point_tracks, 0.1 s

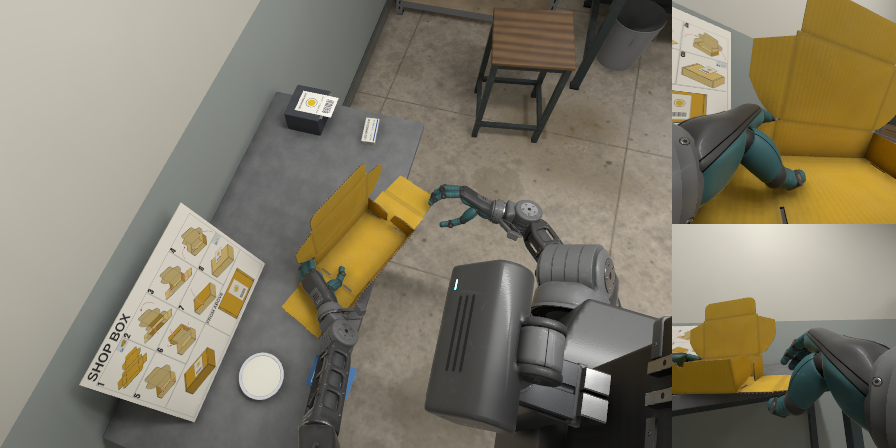R 277 -31 1272, -85 34 40, -47 -84 -29, 56, tips 15 11 124, 21 83 125, 4 82 125, -12 83 122. L -20 107 1239, 26 -46 85, 81 58 7, 65, tips 24 -13 124, 20 -98 124, 4 -89 125, -13 -88 122. Base. Camera 1973, -8 -44 -89
0: (481.0, 195.4, 1.224)
1: (443.3, 223.2, 1.283)
2: (431.9, 199.4, 1.261)
3: (0.015, 0.011, 0.124)
4: (0.021, 0.083, 0.125)
5: (0.004, 0.082, 0.125)
6: (-0.012, 0.083, 0.122)
10: (313.8, 290.1, 1.137)
11: (340.7, 272.8, 1.241)
12: (314.3, 254.1, 1.236)
13: (0.024, -0.013, 0.124)
14: (0.020, -0.098, 0.124)
15: (0.004, -0.089, 0.125)
16: (-0.013, -0.088, 0.122)
base: (0.000, 0.000, 0.000)

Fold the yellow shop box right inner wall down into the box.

0: (486.3, 202.7, 1.229)
1: (445.5, 223.9, 1.296)
2: (437.1, 200.7, 1.263)
4: (0.021, 0.082, 0.125)
10: (318.3, 291.5, 1.146)
11: (345.3, 275.4, 1.251)
12: (318.1, 255.4, 1.245)
13: (0.016, -0.005, 0.124)
14: (0.021, -0.092, 0.125)
15: (0.004, -0.088, 0.126)
